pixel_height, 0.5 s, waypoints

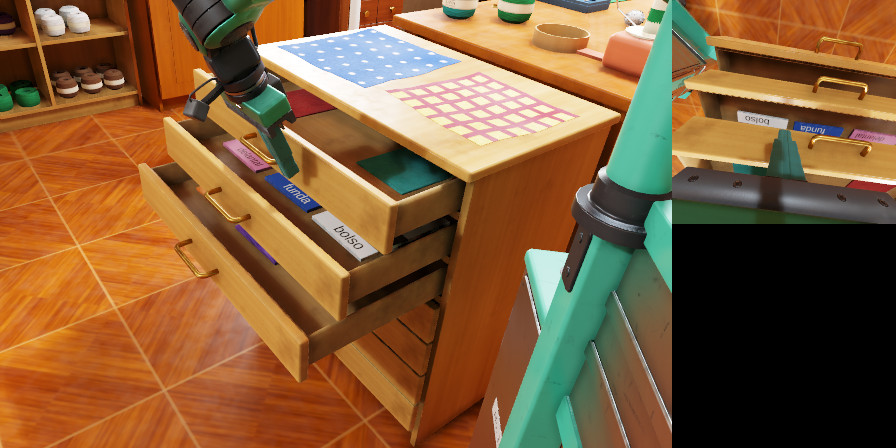R -54 442 791, 34 90 26, -61 0 79, 0. Camera 668, 3 57 82, 100 -5 0

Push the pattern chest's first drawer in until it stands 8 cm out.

R317159226500501500501
